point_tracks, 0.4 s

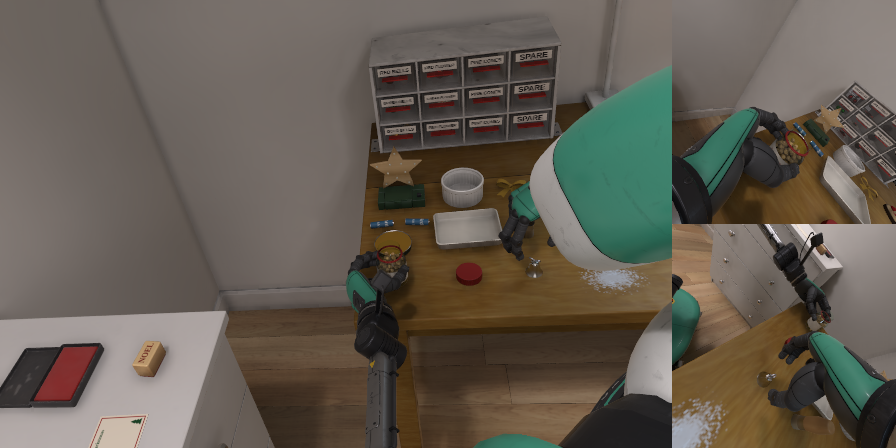R 353 38 1003, 16 77 61, -96 28 -10, 51, tips 15 14 124, 24 80 125, 6 79 126, -10 40 66, -21 40 59. L 97 76 1047, 59 -36 72, 81 27 -52, 47, tips 15 -16 124, 24 -78 125, 7 -78 125, -10 -43 56, -22 -42 51. Camera 771, -16 -77 -62
0: (537.8, 189.8, 0.929)
1: (551.8, 238.9, 1.006)
2: (515.2, 250.1, 0.999)
3: (0.015, 0.014, 0.124)
4: (0.024, 0.080, 0.125)
5: (0.006, 0.079, 0.126)
6: (-0.010, 0.040, 0.066)
7: (-0.021, 0.040, 0.059)
10: (350.8, 293.6, 0.960)
11: (403.1, 269.8, 1.030)
12: (372.2, 258.8, 1.065)
13: (0.015, -0.016, 0.124)
14: (0.024, -0.078, 0.125)
15: (0.007, -0.078, 0.125)
16: (-0.010, -0.043, 0.056)
17: (-0.022, -0.042, 0.051)

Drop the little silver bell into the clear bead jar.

0: (536.4, 207.8, 0.951)
1: (547.9, 255.2, 1.028)
2: (516.8, 264.7, 1.022)
3: (0.015, 0.017, 0.124)
4: (0.024, 0.076, 0.125)
5: (0.006, 0.076, 0.125)
6: (-0.010, 0.040, 0.067)
10: (350.8, 293.9, 0.961)
11: (399.5, 268.7, 1.034)
12: (375.7, 260.3, 1.061)
13: (0.019, -0.063, 0.106)
14: (0.022, -0.054, 0.120)
15: (0.005, -0.056, 0.118)
17: (-0.021, -0.041, 0.052)
